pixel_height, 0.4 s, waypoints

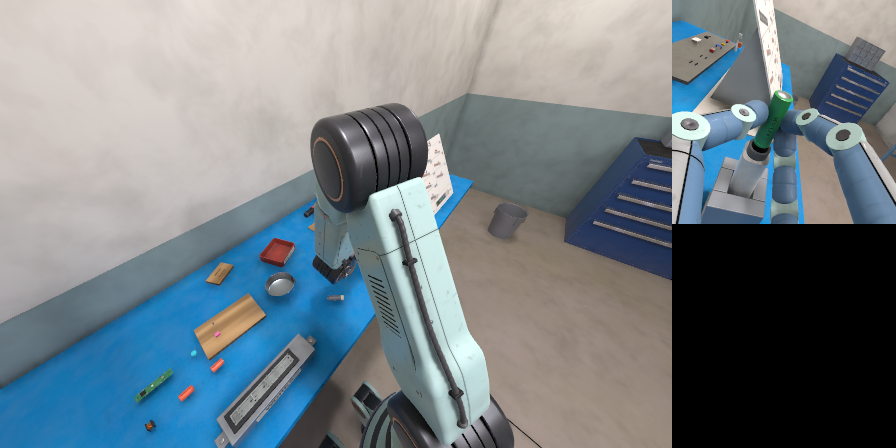R 154 434 550, 65 1 76, 75 12 -65, 7, tips 0 -22 146, 4 3 147, -7 5 147. Base. Camera 610, 0 64 77, 100 0 0

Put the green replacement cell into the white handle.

R384218169500500500497t500512496i486491490m513492492 B500500500
